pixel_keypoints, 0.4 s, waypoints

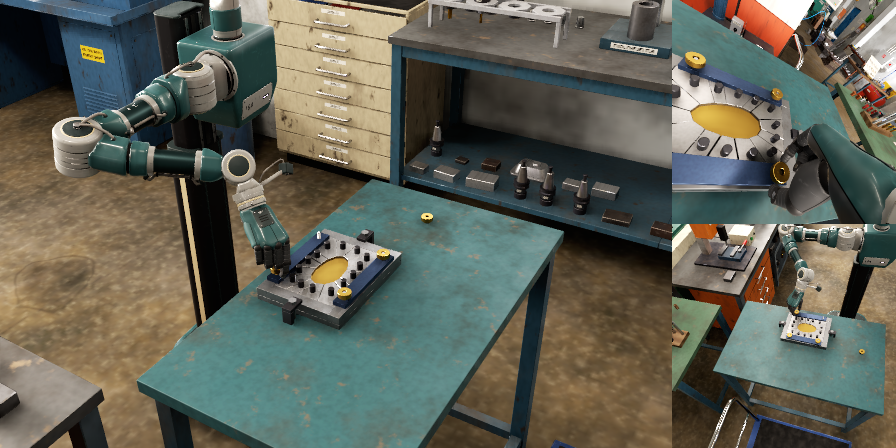R -124 90 1615, 3 84 54, 55 44 -71, 19, tips 15 23 124, 15 71 125, 6 43 74, -10 40 66, -21 39 60. Base. Camera 993, -3 -85 -53

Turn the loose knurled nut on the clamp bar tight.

R436488499437556497444566500t500506500i500496500m500500499r500500500l500500500 B501500500
